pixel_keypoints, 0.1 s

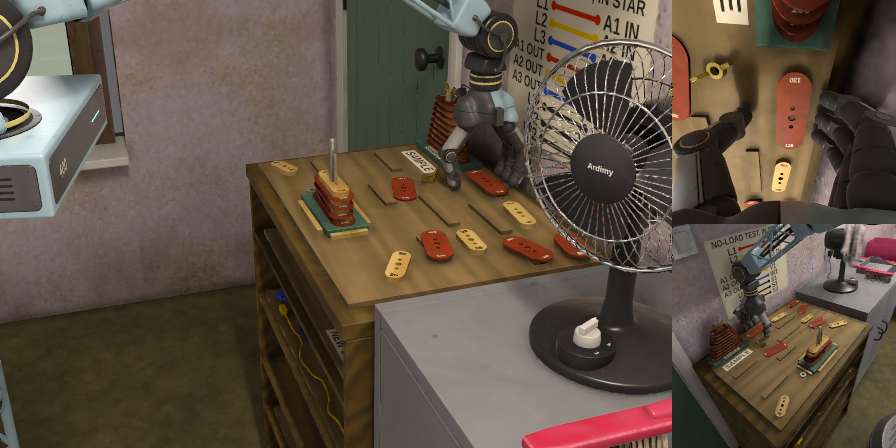R 282 -94 1627, 4 90 43, 95 -16 25, 87, tips 0 -56 176, 30 54 178, 0 54 178, -30 54 178. Camera 642, -1 -91 -42

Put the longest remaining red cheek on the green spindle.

R648339500622432501668421500t500504500i500495500m500495500r500495501
